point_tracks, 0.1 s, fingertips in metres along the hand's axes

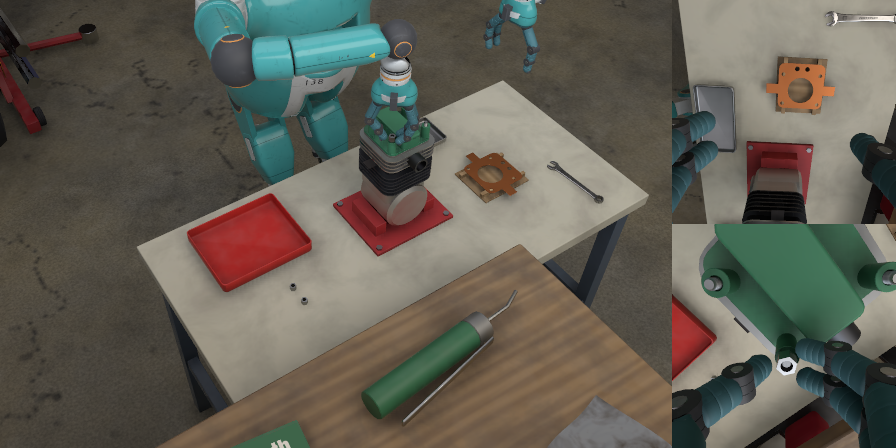R 115 -185 1598, 1 66 75, 100 6 -6, 16, tips 0 -17 145, 12 16 146, -12 16 146. L 387 -379 1714, 0 67 74, 55 62 -56, 95, tips 0 56 145, 12 -56 147, -12 -56 147. Base. Camera 1374, -1 -66 -75
0: (393.5, 87.4, 1.508)
1: (381.8, 133.0, 1.599)
2: (399.3, 134.0, 1.597)
3 thumb: (0.000, -0.017, 0.145)
4 index: (0.012, 0.016, 0.146)
5 middle: (-0.012, 0.016, 0.146)
10: (518.5, 5.1, 1.624)
11: (527.0, 65.6, 1.682)
12: (491.9, 39.9, 1.746)
13 thumb: (0.000, 0.056, 0.145)
14 index: (0.012, -0.056, 0.147)
15 middle: (-0.012, -0.056, 0.147)
base: (0.000, 0.000, 0.000)

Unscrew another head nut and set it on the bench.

0: (393.8, 87.2, 1.509)
1: (383.2, 129.9, 1.606)
2: (398.4, 136.5, 1.592)
3 thumb: (0.000, -0.018, 0.145)
4 index: (0.012, 0.017, 0.146)
10: (518.5, 5.0, 1.624)
11: (526.9, 65.5, 1.682)
12: (492.0, 39.8, 1.746)
13 thumb: (0.000, 0.057, 0.145)
14 index: (0.012, -0.055, 0.146)
15 middle: (-0.012, -0.055, 0.146)
